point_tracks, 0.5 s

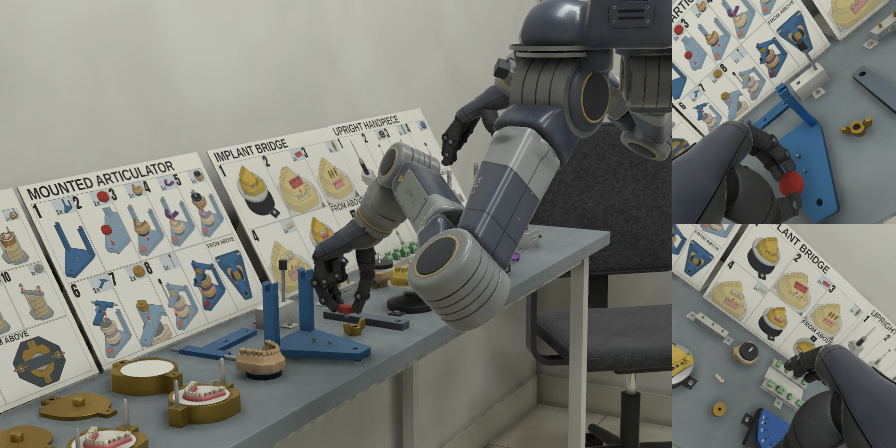R 251 -113 2001, 2 98 19, -85 -8 52, 96, tips 15 -12 123, 21 106 124, 4 106 125, -13 107 122, -28 104 102. L 16 117 1662, 2 98 20, 85 9 -52, 20, tips 15 -30 124, 24 -65 125, 6 -64 125, -10 -42 56, -22 -41 51. Base. Camera 521, -2 -98 -19
0: (475.7, 92.1, 1.978)
1: (505.8, 161.2, 1.971)
2: (446.5, 157.9, 2.032)
3: (0.015, -0.012, 0.123)
4: (0.021, 0.106, 0.124)
5: (0.004, 0.106, 0.125)
6: (-0.013, 0.107, 0.122)
7: (-0.028, 0.104, 0.102)
10: (344.4, 222.6, 1.638)
11: (357.3, 303.5, 1.652)
12: (334.5, 300.1, 1.673)
13: (0.015, -0.030, 0.124)
14: (0.024, -0.065, 0.125)
15: (0.006, -0.064, 0.125)
16: (-0.010, -0.042, 0.056)
17: (-0.022, -0.041, 0.051)
base: (0.000, 0.000, 0.000)

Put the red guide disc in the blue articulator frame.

0: (475.3, 92.4, 1.979)
1: (505.5, 161.5, 1.972)
2: (446.2, 158.2, 2.032)
10: (350.1, 248.7, 1.638)
11: (358.9, 328.7, 1.656)
12: (344.6, 326.5, 1.668)
13: (0.016, -0.043, 0.120)
14: (0.022, -0.057, 0.123)
15: (0.006, -0.059, 0.123)
16: (-0.010, -0.044, 0.056)
17: (-0.022, -0.042, 0.051)
